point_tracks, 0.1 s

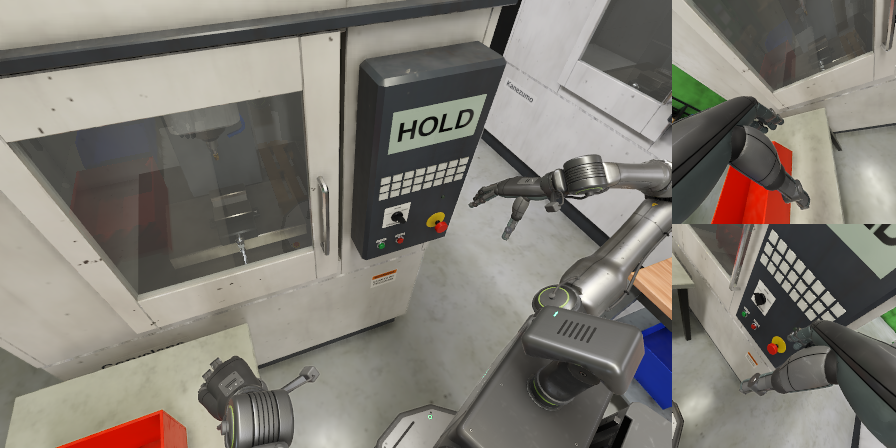R 461 -14 998, 0 67 74, -71 -53 47, 106, tips 61 16 147, 27 141 141, 5 137 148, -15 131 143, -34 123 122. L -166 333 685, 0 67 74, 70 53 -47, 114, tips 18 13 147, 25 -124 148, 5 -124 149, -15 -125 145, -33 -123 122. Camera 2023, 0 -67 -74
0: (515.3, 186.2, 0.908)
1: (520.5, 230.1, 0.968)
2: (479.1, 206.7, 1.027)
3: (0.061, 0.016, 0.147)
4: (0.027, 0.141, 0.141)
5: (0.005, 0.137, 0.148)
6: (-0.015, 0.131, 0.143)
7: (-0.034, 0.123, 0.122)
10: (235.8, 373.7, 0.595)
11: (270.1, 423.4, 0.653)
12: (229.1, 370.3, 0.717)
13: (0.018, 0.013, 0.147)
14: (0.025, -0.124, 0.148)
15: (0.005, -0.124, 0.149)
16: (-0.015, -0.125, 0.145)
17: (-0.033, -0.123, 0.122)

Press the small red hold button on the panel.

0: (515.3, 186.2, 0.908)
1: (509.9, 224.1, 0.982)
2: (488.6, 212.1, 1.013)
3: (0.074, 0.119, 0.091)
4: (0.032, 0.169, 0.117)
5: (0.006, 0.180, 0.124)
6: (-0.020, 0.166, 0.123)
7: (-0.046, 0.142, 0.106)
10: (235.8, 373.7, 0.596)
11: (270.1, 423.3, 0.653)
12: (229.1, 370.2, 0.717)
